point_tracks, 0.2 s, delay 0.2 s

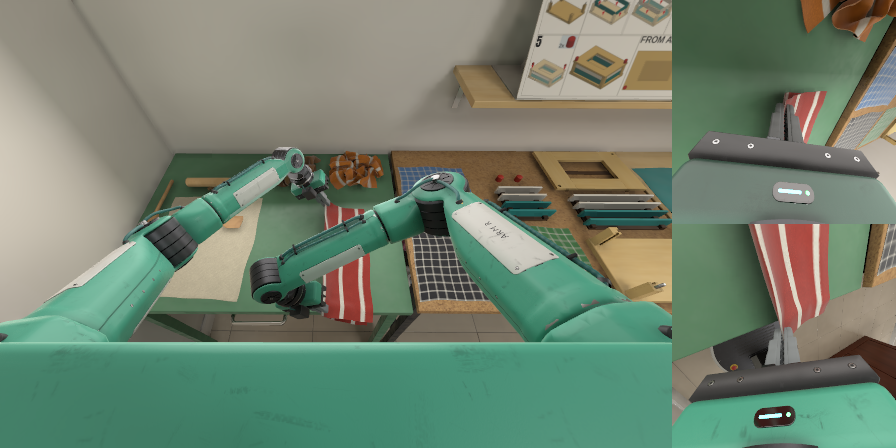R -35 219 669, 48 51 71, 88 -26 -40, 3. L -35 -73 873, 48 51 71, 88 -28 -40, 3. Base. Head 0 55. Camera 1506, 0 -57 -82
0: (293.8, 293.0, 0.584)
1: (317.7, 308.0, 0.674)
2: (325.1, 306.8, 0.665)
10: (304.5, 179.2, 0.787)
11: (327.4, 200.6, 0.868)
12: (321.7, 202.6, 0.877)
base: (0.000, 0.000, 0.000)
head: (0.000, 0.961)

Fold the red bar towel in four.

0: (280.4, 296.5, 0.603)
1: (308.9, 309.9, 0.690)
2: (316.0, 308.5, 0.679)
10: (294.3, 185.1, 0.807)
11: (320.6, 203.8, 0.882)
12: (315.1, 206.3, 0.893)
